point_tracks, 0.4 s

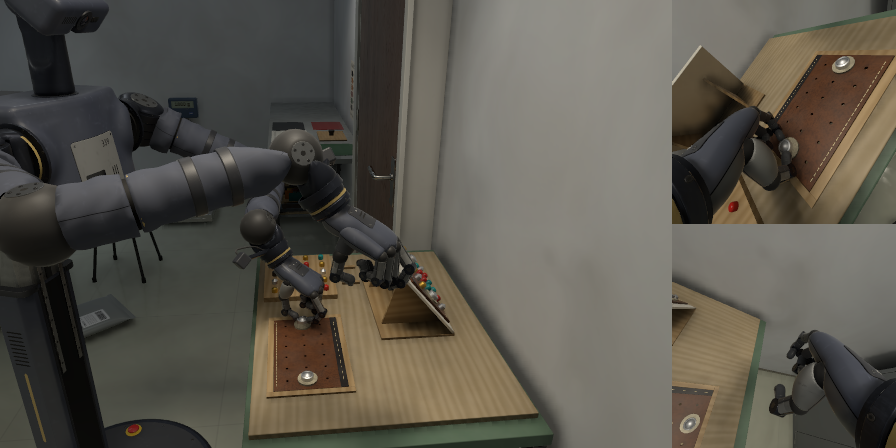R 50 95 733, -1 92 39, 98 9 -18, 28, tips 16 17 107, 16 77 108, 6 43 74, -10 40 66, -21 39 59. L -69 206 1061, -1 92 39, -94 -14 32, 9, tips 18 -30 107, 19 -63 108, 7 -45 63, -10 -43 56, -22 -42 51. Base. Camera 625, 1 -92 -39
0: (372.5, 211.8, 0.687)
1: (352.9, 286.7, 0.738)
2: (385.7, 290.4, 0.729)
3: (0.016, 0.017, 0.107)
4: (0.016, 0.077, 0.108)
5: (0.006, 0.043, 0.074)
6: (-0.010, 0.040, 0.066)
7: (-0.021, 0.039, 0.059)
10: (301.3, 270.2, 1.014)
11: (296.2, 319.2, 1.066)
12: (308.8, 322.0, 1.056)
13: (0.018, -0.030, 0.107)
14: (0.019, -0.063, 0.108)
15: (0.007, -0.045, 0.063)
16: (-0.010, -0.043, 0.056)
17: (-0.022, -0.042, 0.051)
base: (0.000, 0.000, 0.000)

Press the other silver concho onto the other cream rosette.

0: (372.5, 211.9, 0.687)
1: (352.8, 286.7, 0.738)
2: (385.7, 290.5, 0.729)
3: (0.016, 0.017, 0.106)
7: (-0.021, 0.039, 0.058)
10: (301.5, 273.1, 1.016)
11: (298.4, 322.4, 1.066)
12: (307.1, 324.3, 1.060)
13: (0.018, -0.036, 0.103)
14: (0.020, -0.053, 0.104)
16: (-0.011, -0.043, 0.056)
17: (-0.022, -0.042, 0.052)
